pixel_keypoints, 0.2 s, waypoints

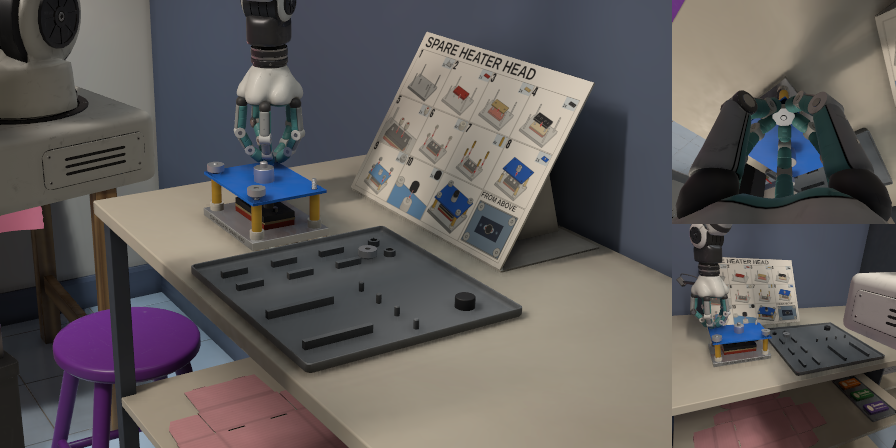R -107 -117 1850, -1 93 36, 48 32 -82, 21, tips 0 -19 146, 17 -7 146, 11 14 146, -10 16 146, -18 -4 146. Base. Camera 645, 1 -93 -36

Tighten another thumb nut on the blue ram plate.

R432285500434388498433395502t500509496i486507492m491487491r508487492l514503492 B501500500
